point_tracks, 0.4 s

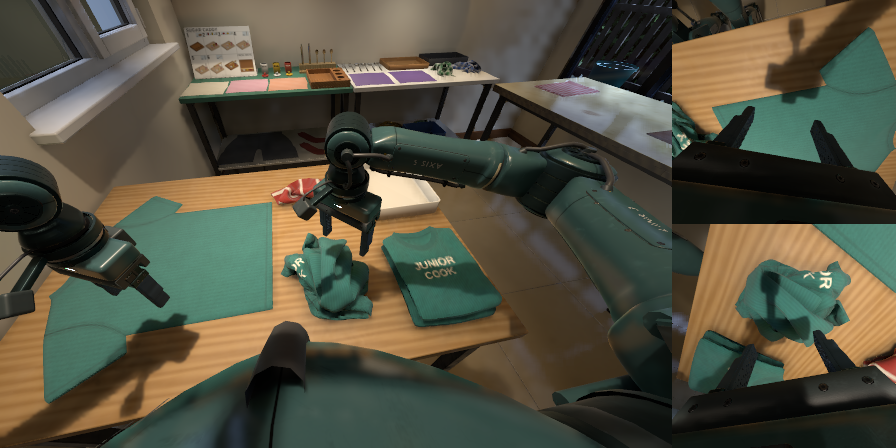R 18 30 483, 1 69 72, -81 -42 41, 79. L -326 113 395, 0 69 72, -97 -17 16, 79. Base. Head -10 46. Camera 1312, 0 -69 -72
0: (345.6, 190.7, 0.396)
1: (365.3, 249.4, 0.462)
2: (324.6, 227.4, 0.503)
10: (79.4, 246.5, 0.308)
11: (111.2, 285.4, 0.403)
12: (161.8, 298.3, 0.387)
base: (0.000, 0.000, 0.000)
head: (-0.173, 0.804)

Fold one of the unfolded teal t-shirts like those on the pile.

0: (308.3, 207.8, 0.395)
1: (326.7, 266.4, 0.458)
2: (300.9, 239.1, 0.505)
10: (42.3, 271.6, 0.307)
11: (90.0, 301.2, 0.406)
12: (124.9, 322.4, 0.382)
